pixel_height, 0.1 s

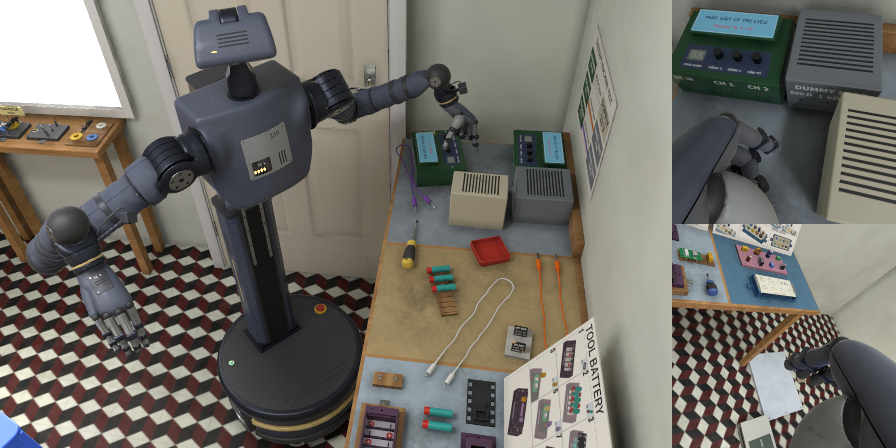R -464 927 737, 0 100 0, 59 0 -81, 96, tips 15 -12 123, 21 106 124, 4 106 125, -13 107 122, -28 104 102. L 295 1122 1503, -15 85 -50, -88 -35 -32, 70, tips 15 12 123, 15 -101 125, 6 -43 75, -10 -40 66, -21 -38 60. Base. Camera 1311, -5 68 73, 100 7 0

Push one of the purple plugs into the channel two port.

R129323384 L459148185499498500493t500493501i500507500m500499499r500500500l500500500 B500500500
